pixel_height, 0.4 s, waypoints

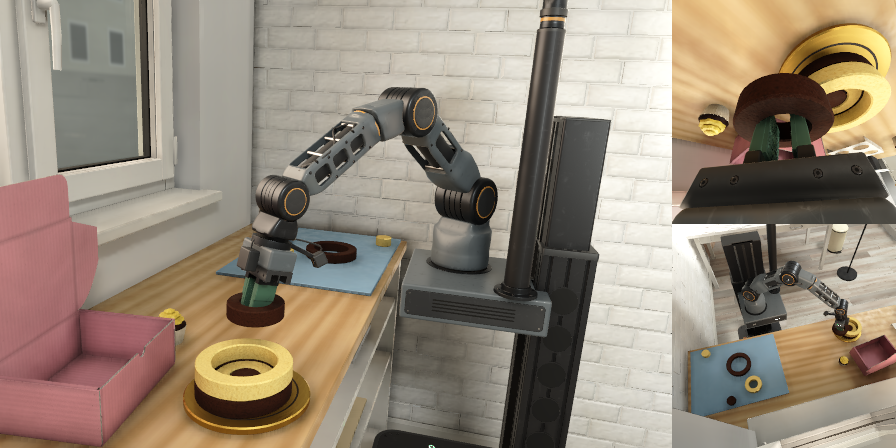R -120 353 871, -20 97 -15, 62 1 -79, 17. Base. Camera 475, 1 23 97, 100 -5 0

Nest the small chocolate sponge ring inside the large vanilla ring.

R246329113499483500502 B500500500
